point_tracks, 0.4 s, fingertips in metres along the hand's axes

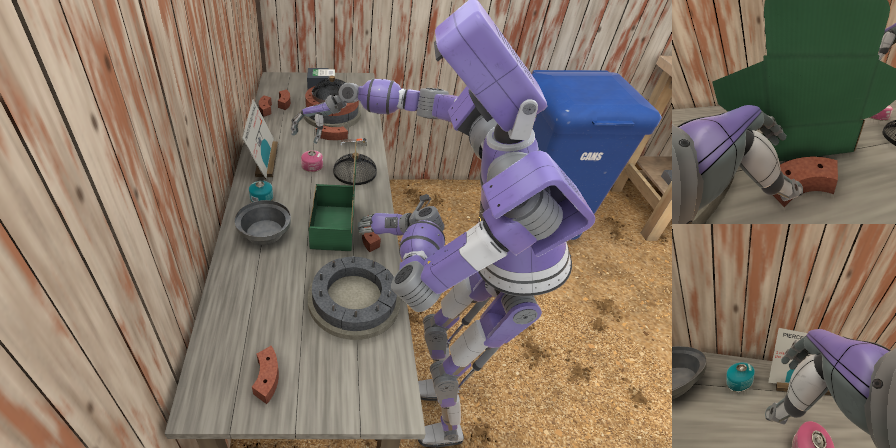R -112 -321 1693, -31 87 39, -93 -37 8, 69, tips 14 5 125, 21 89 126, 3 89 126, -13 89 122. L 128 7 1517, -22 21 95, 97 12 20, 69, tips 15 -5 124, 20 -89 125, 4 -89 125, -12 -89 122. Base. Camera 1109, 1 -74 -67
0: (314.0, 102.7, 1.646)
1: (315.5, 139.0, 1.690)
2: (292.9, 130.2, 1.696)
3 thumb: (0.014, 0.005, 0.125)
4 index: (0.021, 0.089, 0.126)
5 middle: (0.003, 0.089, 0.126)
6 ring: (-0.013, 0.089, 0.122)
10: (386.3, 217.0, 1.403)
11: (387.4, 226.7, 1.526)
12: (361.3, 223.4, 1.508)
13 thumb: (0.015, -0.005, 0.124)
14 index: (0.020, -0.089, 0.125)
15 middle: (0.004, -0.089, 0.125)
16 ring: (-0.012, -0.089, 0.122)
base: (0.000, 0.000, 0.000)

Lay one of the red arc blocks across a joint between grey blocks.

0: (314.1, 102.7, 1.646)
1: (315.5, 139.1, 1.689)
2: (293.0, 130.3, 1.696)
3 thumb: (0.015, 0.005, 0.125)
10: (384.1, 216.3, 1.422)
11: (384.0, 225.9, 1.546)
12: (358.3, 223.4, 1.524)
15 middle: (0.004, -0.089, 0.126)
16 ring: (-0.012, -0.089, 0.121)
